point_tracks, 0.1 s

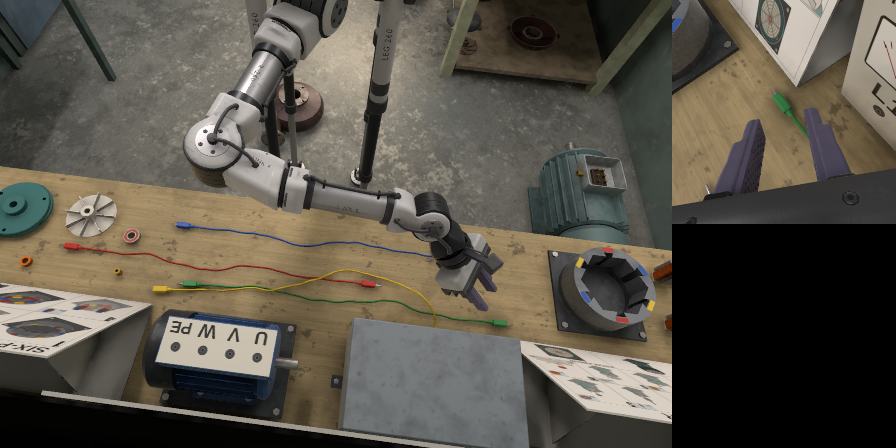R 285 137 788, 58 67 47, -53 75 -41, 34. Camera 854, 4 -46 -89
0: (456.3, 255.1, 0.732)
1: (489.6, 283.3, 0.799)
2: (478.9, 306.4, 0.777)

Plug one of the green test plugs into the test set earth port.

0: (456.8, 262.9, 0.746)
1: (489.7, 286.6, 0.816)
2: (481.2, 310.3, 0.793)
